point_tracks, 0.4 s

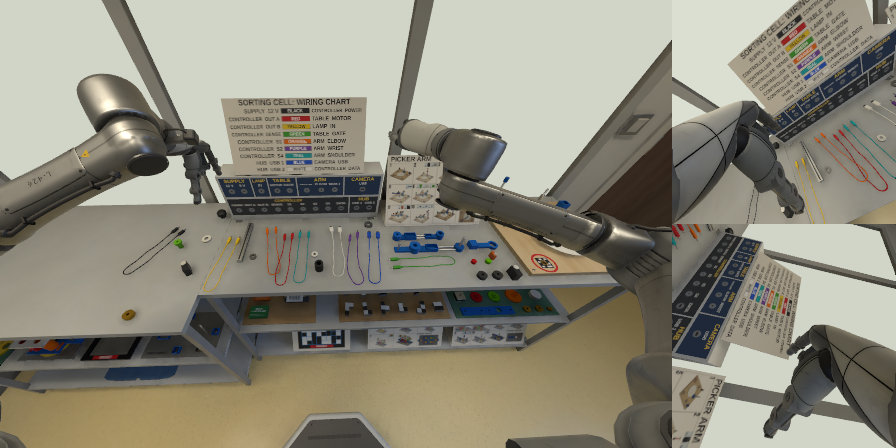R 209 -226 611, 29 -34 89, -90 -40 15, 74, tips 9 -10 133, 17 112 134, 7 47 81, -11 44 71. L -316 -100 562, 0 72 69, 3 69 -72, 74, tips 9 10 133, 16 -112 134, 6 -47 80, -11 -43 71. Base. Camera 1500, 0 -72 -70
0: (412.2, 140.9, 0.504)
1: (428.2, 146.3, 0.605)
2: (395.4, 134.4, 0.618)
3: (0.009, -0.010, 0.133)
4: (0.017, 0.112, 0.134)
5: (0.007, 0.047, 0.081)
6: (-0.011, 0.044, 0.071)
10: (186.8, 135.5, 0.478)
11: (201.4, 194.2, 0.528)
12: (215.3, 173.0, 0.595)
13: (0.009, 0.010, 0.133)
14: (0.016, -0.112, 0.134)
15: (0.006, -0.047, 0.080)
16: (-0.011, -0.043, 0.071)
base: (0.000, 0.000, 0.000)

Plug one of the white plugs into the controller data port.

0: (418.9, 131.8, 0.502)
1: (420.8, 172.6, 0.602)
2: (396.5, 150.3, 0.630)
5: (0.006, 0.047, 0.081)
6: (-0.011, 0.043, 0.072)
10: (186.9, 135.6, 0.478)
11: (201.5, 194.2, 0.528)
12: (215.4, 173.0, 0.595)
14: (0.017, -0.113, 0.135)
15: (0.006, -0.047, 0.081)
